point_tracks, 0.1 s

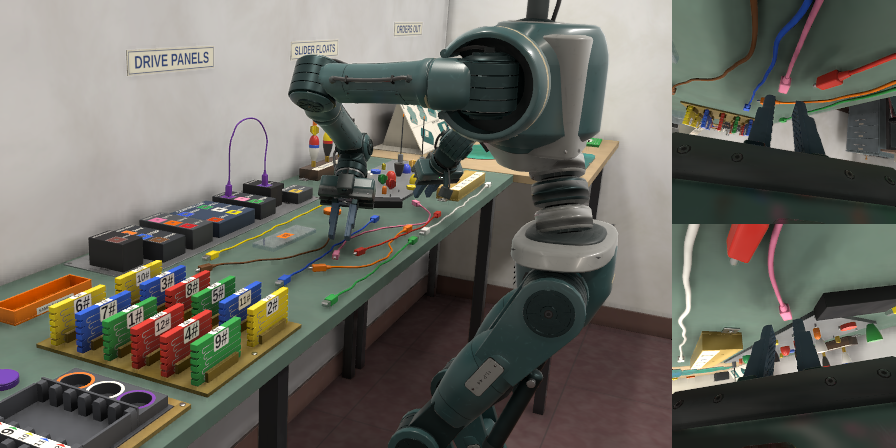R 217 -79 1907, -27 48 83, -94 6 -34, 21. L 8 18 1523, -16 86 -48, 98 9 -16, 21. Base. Camera 1282, 4 -96 -28
0: (440.3, 164.9, 1.807)
1: (429.2, 190.8, 1.914)
2: (414.4, 191.6, 1.900)
10: (348.1, 181.4, 1.581)
11: (349.1, 232.8, 1.520)
12: (328.9, 230.9, 1.527)
base: (0.000, 0.000, 0.000)

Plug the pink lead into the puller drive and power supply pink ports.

0: (437.2, 168.0, 1.820)
1: (425.6, 193.7, 1.926)
2: (411.6, 194.6, 1.912)
10: (344.9, 188.4, 1.576)
11: (347.0, 240.3, 1.516)
12: (326.6, 238.5, 1.522)
